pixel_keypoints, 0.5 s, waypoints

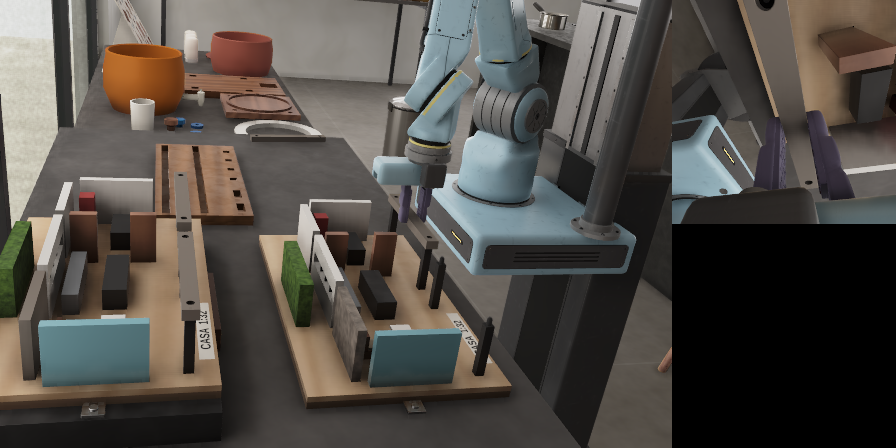R 127 -16 1093, -11 91 39, -97 -1 -25, 18. Base. Camera 508, 11 -91 -40

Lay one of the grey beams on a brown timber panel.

R594373502596484502567483500 B500500500
